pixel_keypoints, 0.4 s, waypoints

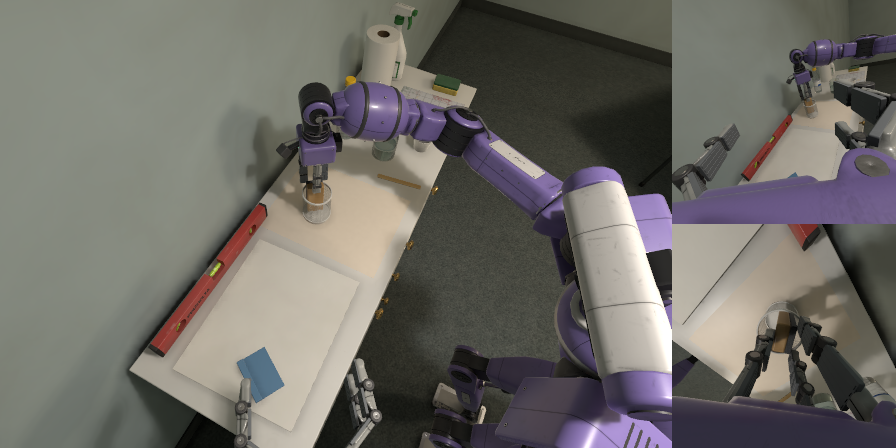R -55 -113 1007, -5 55 83, -21 -82 53, 28. L -46 198 505, -16 -75 64, 97 -2 23, 128. Camera 920, 5 -55 -83

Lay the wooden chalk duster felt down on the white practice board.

R498356402488420410486403406 L471762676503657666437643693
